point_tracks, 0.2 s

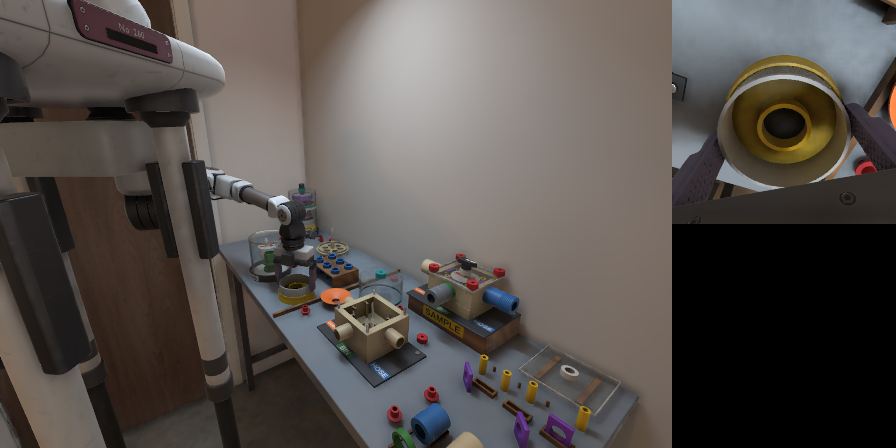R -122 181 924, 2 95 31, 93 10 -36, 103. Base. Camera 491, -2 -95 -31
0: (292.5, 245.7, 0.887)
1: (277.7, 278.8, 0.946)
2: (313.0, 285.7, 0.902)
base: (0.000, 0.000, 0.000)

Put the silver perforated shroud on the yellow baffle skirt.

0: (292.5, 245.7, 0.887)
1: (276.7, 278.7, 0.947)
2: (314.1, 285.9, 0.900)
